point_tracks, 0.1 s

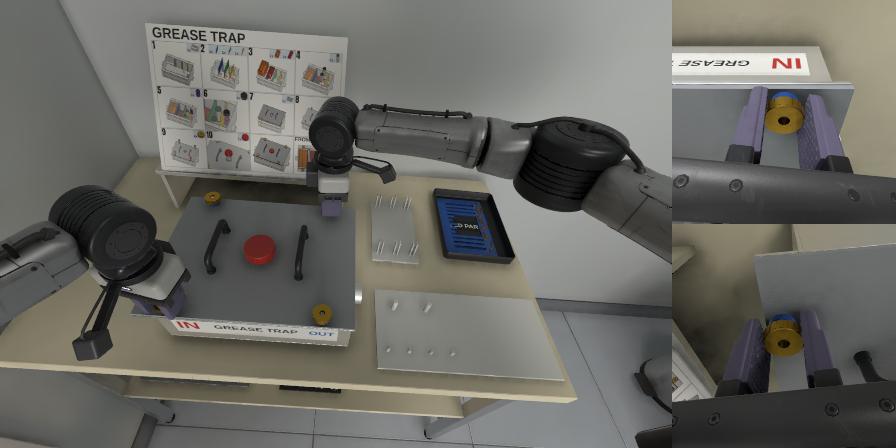R -11 -41 621, -6 66 74, 5 75 -66, 28. L -260 117 463, -6 66 75, -97 -21 11, 28. Base. Camera 615, 6 -66 -75
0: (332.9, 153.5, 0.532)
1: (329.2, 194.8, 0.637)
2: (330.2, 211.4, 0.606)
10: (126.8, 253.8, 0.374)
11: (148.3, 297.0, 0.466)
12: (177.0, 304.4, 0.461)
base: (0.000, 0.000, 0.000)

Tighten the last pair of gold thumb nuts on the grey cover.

0: (332.9, 153.5, 0.532)
1: (329.0, 192.3, 0.642)
2: (330.5, 214.2, 0.601)
10: (126.8, 253.7, 0.374)
11: (143.8, 295.8, 0.467)
12: (181.6, 305.5, 0.460)
